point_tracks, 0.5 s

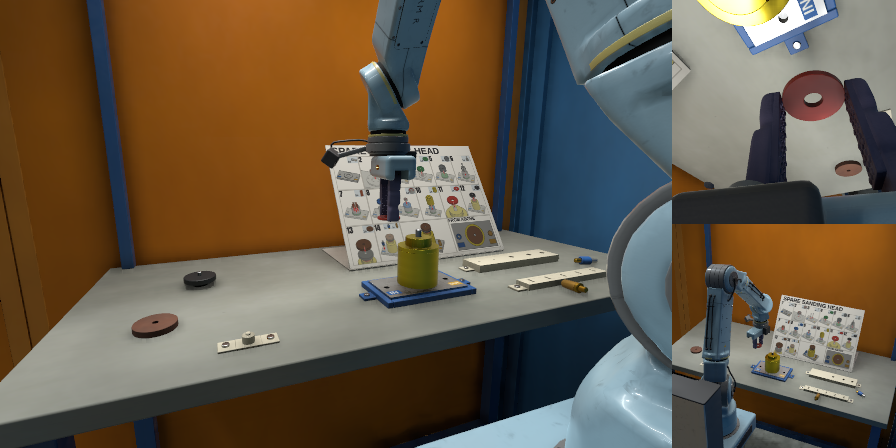R 83 -23 560, 0 98 19, 12 18 -98, 34. Camera 229, -1 -98 -18
0: (387.0, 133.6, 0.538)
1: (381.1, 206.6, 0.586)
2: (389.7, 211.3, 0.533)

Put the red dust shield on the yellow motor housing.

0: (417.1, 143.6, 0.576)
1: (412.9, 212.8, 0.608)
2: (417.1, 214.6, 0.588)
